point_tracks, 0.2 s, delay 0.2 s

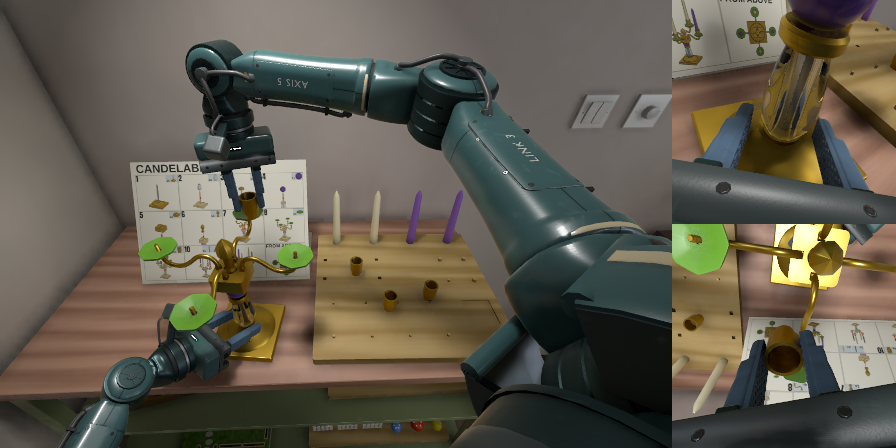R -152 -39 518, 2 80 60, -96 19 -22, 29. L -187 197 604, 57 -19 80, 79 37 -48, 54. Base. Head -35 37. Camera 567, 0 -80 -61
0: (232.2, 133.0, 0.446)
1: (262.0, 198.2, 0.523)
2: (233.3, 203.0, 0.512)
10: (185.5, 351.7, 0.508)
11: (255.2, 329.9, 0.586)
12: (231.6, 310.5, 0.622)
base: (0.000, 0.000, 0.000)
head: (-0.619, 0.651)

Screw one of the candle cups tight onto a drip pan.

0: (182.5, 125.0, 0.423)
1: (212.4, 194.7, 0.500)
2: (200.3, 198.5, 0.491)
10: (186.0, 353.1, 0.511)
11: (255.3, 331.9, 0.588)
12: (232.0, 312.6, 0.624)
